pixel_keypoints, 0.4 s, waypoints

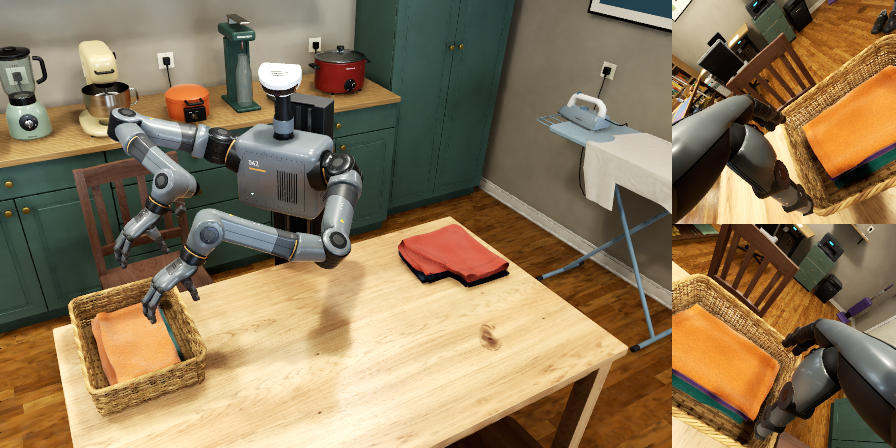R -529 88 1544, -2 85 53, -86 26 -44, 96, tips 17 -12 122, 29 105 123, 6 106 125, -18 105 121. L -405 198 1383, -3 85 52, 86 -25 46, 96, tips 17 12 122, 29 -105 124, 6 -106 124, -18 -104 121. Base. Camera 1915, 3 -85 -53

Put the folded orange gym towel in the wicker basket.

R315485498342530500301551497t500499500i500501500m500500500r499502500 L352552500379598502335623499t500500500i500499500m500500500r499498500 B500500500
